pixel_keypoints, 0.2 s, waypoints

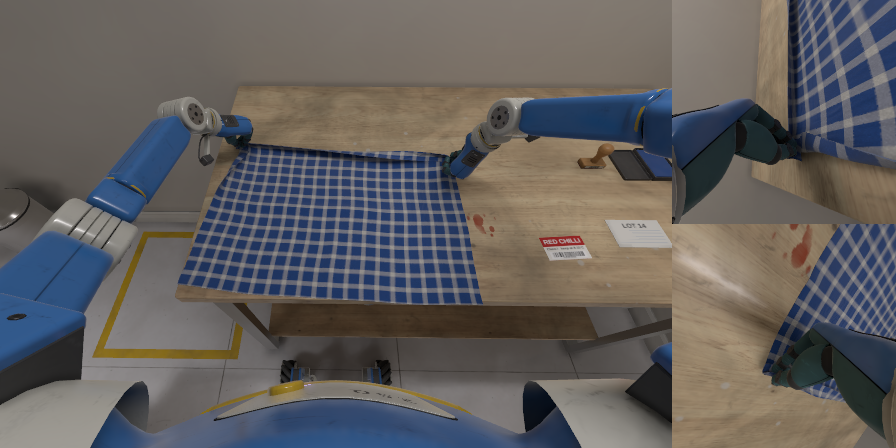R 310 -170 785, 0 -31 95, -42 86 28, 0, tips 12 37 126, 21 50 125, 4 51 126. L -269 -229 834, -22 16 96, -84 48 -27, 0, tips 16 -42 124, 22 -50 125, 4 -52 125. Base. Head 0 58. Camera 1498, 0 -53 -85

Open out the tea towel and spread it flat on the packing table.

R636409506t505520494i499489496m501493496 L402346501t500487495i498510496m500505498 B500500500 E500500
